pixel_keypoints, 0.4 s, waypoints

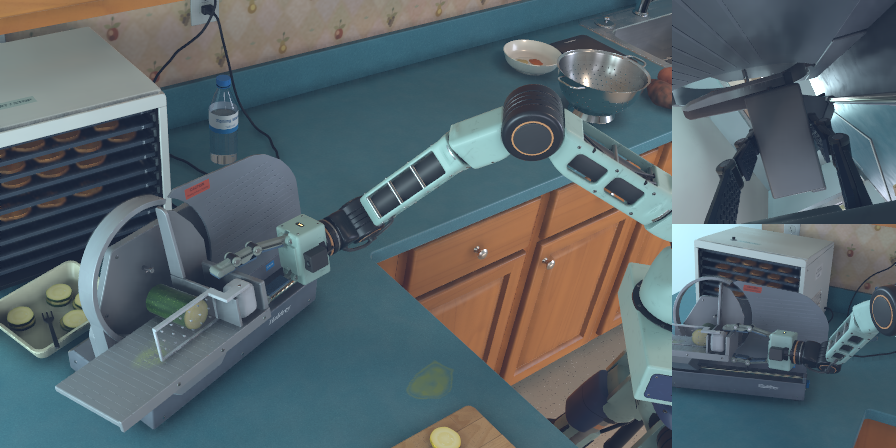R -169 102 1329, -75 39 -52, 11 86 49, 65. Camera 1069, 8 -79 -60

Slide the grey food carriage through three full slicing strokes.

R495501554437512558444574555
